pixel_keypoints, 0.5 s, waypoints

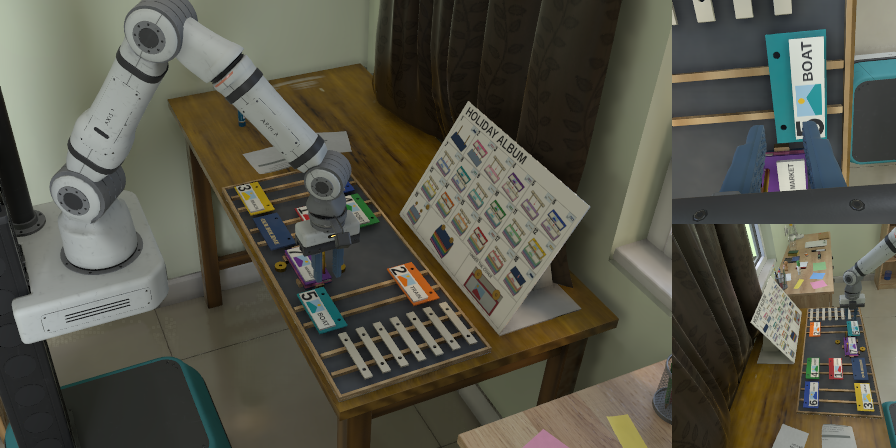R -16 92 1559, -1 79 61, -92 23 -32, 28. Camera 1112, 1 -80 -60

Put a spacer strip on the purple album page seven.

R519594444528664446507673447
